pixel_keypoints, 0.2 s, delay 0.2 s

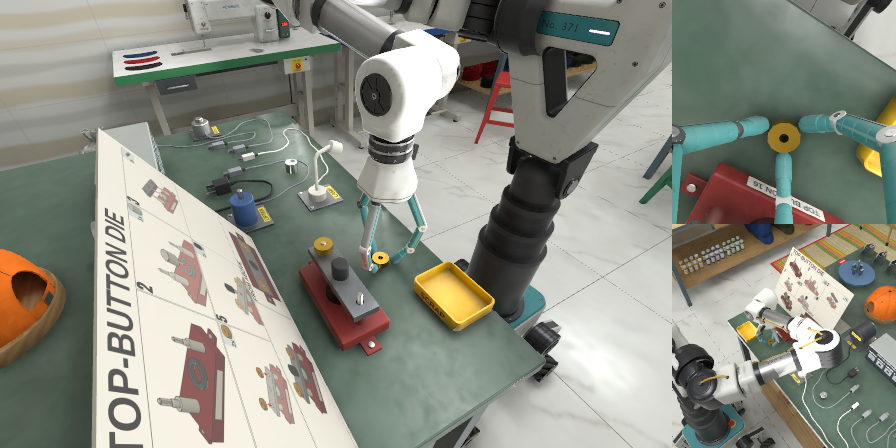R 78 59 588, 2 76 65, 47 57 -68, 32, tips 0 -22 199, 19 11 199, -20 11 199. Base. Camera 444, -2 -76 -65

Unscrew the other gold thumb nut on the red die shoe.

R548456482539524491549559477t500497500i502501500m498501500 B500500500
